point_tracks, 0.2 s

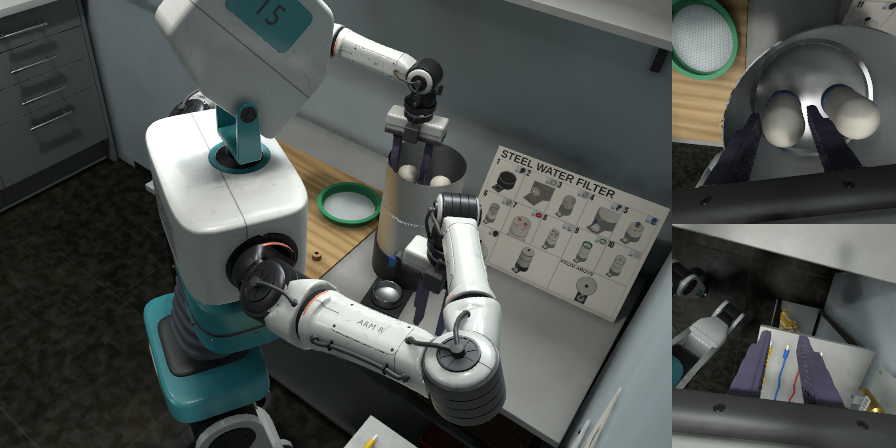R 170 177 1089, -5 75 66, 84 39 -38, 32. L 168 -111 1414, -6 75 66, 92 30 -25, 56. Base. Camera 1119, 5 -75 -66
0: (440.2, 275.2, 1.010)
1: (416.1, 314.6, 1.099)
2: (442.1, 327.8, 1.079)
10: (414.2, 132.6, 1.334)
11: (422.3, 180.4, 1.404)
12: (391.5, 171.4, 1.423)
base: (0.000, 0.000, 0.000)

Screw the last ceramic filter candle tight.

0: (440.2, 275.1, 1.010)
1: (416.1, 314.6, 1.099)
2: (442.1, 327.8, 1.079)
10: (413.8, 132.6, 1.334)
11: (422.4, 176.1, 1.417)
12: (390.4, 175.9, 1.410)
